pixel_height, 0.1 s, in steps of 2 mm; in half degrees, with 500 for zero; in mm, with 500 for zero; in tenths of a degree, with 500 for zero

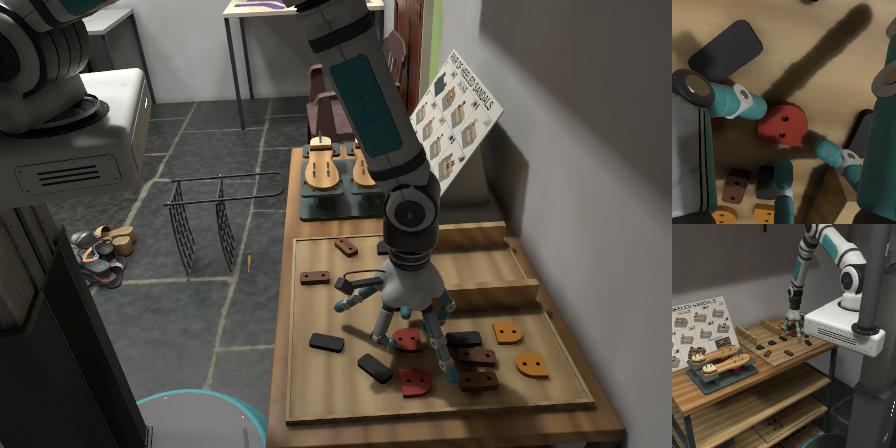R 87 609 579, 0 100 0, 68 0 73, 56, tips 0 -36 137, 111 -36 131, 21 29 137, -21 29 138, -109 -35 133. Base. Camera 1442, -2 56 83, 100 4 0

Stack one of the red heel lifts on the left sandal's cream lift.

R405337408500500500499t500500500i503499497m500499500r501499500l496499496 B500500500
